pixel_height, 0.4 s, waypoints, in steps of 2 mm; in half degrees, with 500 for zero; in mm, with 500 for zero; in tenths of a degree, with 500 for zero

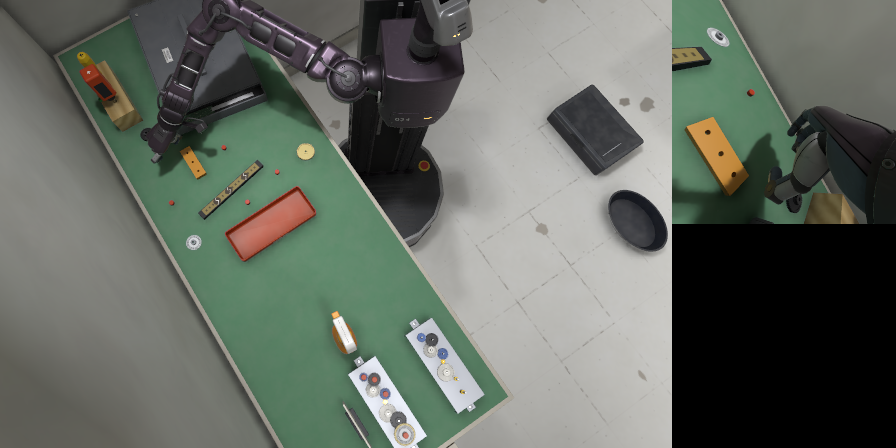R -472 1310 550, -13 99 11, -64 0 -77, 31, tips 13 10 91, 13 70 91, 5 36 62, -8 34 55, -18 33 50. Base. Camera 2234, 0 97 25, 100 0 0

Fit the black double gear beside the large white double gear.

R141127455500539500500t500500500i500500500m500500499r500500500l500500499 B500500500
